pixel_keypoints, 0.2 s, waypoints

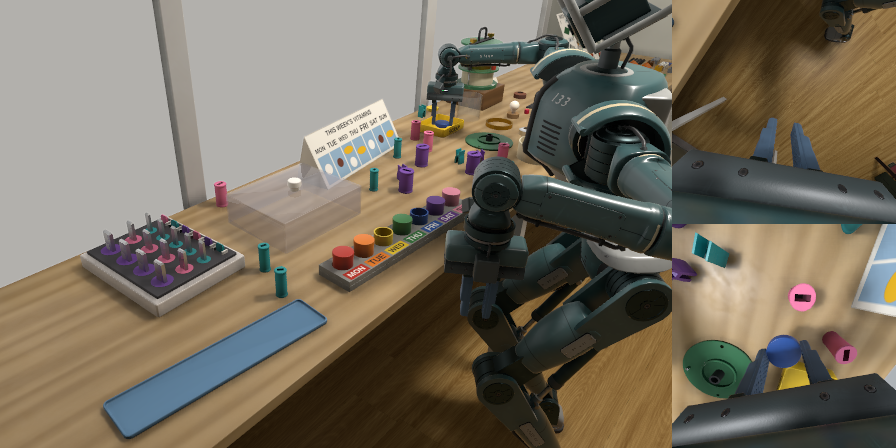R 343 -333 1796, 0 86 50, -98 -10 19, 44. L 213 127 850, -1 87 50, 99 9 -14, 21. Base. Camera 685, 0 -87 -50

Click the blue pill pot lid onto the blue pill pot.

R608282473612340474596338473 L649523500
